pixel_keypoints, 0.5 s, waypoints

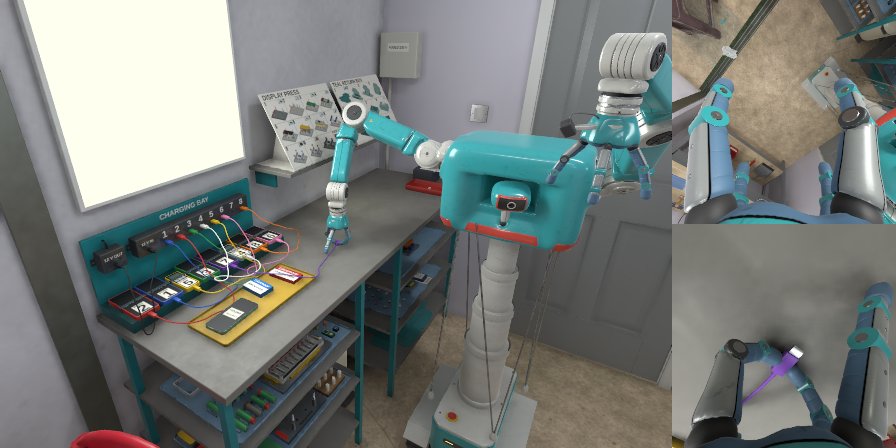R 8 76 1584, 1 91 42, 89 19 -42, 12, tips 0 -12 112, 95 0 110, 0 13 112, -96 0 108. L 465 -69 731, 1 91 42, -83 -23 50, 126, tips 0 73 123, 73 0 123, 0 -73 123, -73 0 123. Base. Camera 741, -2 -91 -42

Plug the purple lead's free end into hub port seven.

R501485500498527499504529502t500507495i492500507m500489492r506500505 L776339500m500500500 B500500500
